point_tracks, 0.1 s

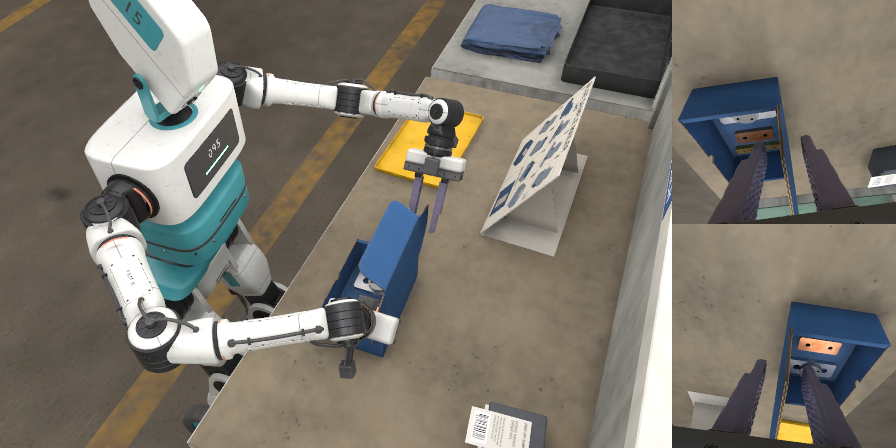R 88 198 1195, 29 16 94, -91 -25 32, 41. L 200 1 1368, -17 95 25, 92 24 -31, 40. Base. Camera 1187, -7 -68 -73
0: (364.0, 320.1, 1.082)
1: (392.5, 325.2, 1.185)
2: (364.1, 316.1, 1.205)
10: (431.9, 172.8, 1.338)
11: (433.6, 226.4, 1.359)
12: (408.6, 220.1, 1.378)
base: (0.000, 0.000, 0.000)

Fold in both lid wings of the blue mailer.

0: (364.1, 320.1, 1.084)
1: (392.6, 325.2, 1.187)
2: (364.2, 316.2, 1.207)
10: (431.7, 173.8, 1.338)
11: (433.4, 227.4, 1.358)
12: (408.5, 221.1, 1.377)
